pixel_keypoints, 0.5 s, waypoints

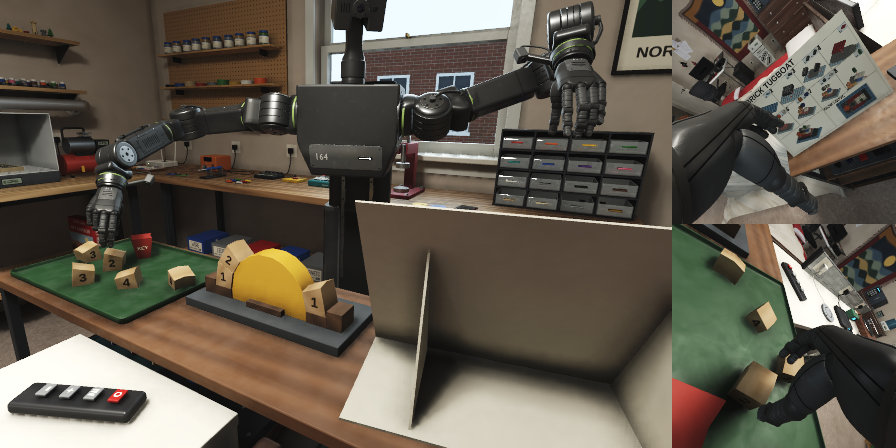R -525 32 884, -15 96 22, 30 26 -92, 60, tips 12 3 104, 20 76 106, 5 76 105, -8 34 55, -18 33 50. L 376 -156 631, -2 96 27, 25 -25 94, 81, tips 13 10 103, 18 -89 104, 3 -89 105, -11 -90 102, -24 -88 86. Base. Camera 353, 2 -96 -27

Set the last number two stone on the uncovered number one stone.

R280472515282538508275553520t500507500i500500500m500497500r500500500l500500500 L736243500 B500500500
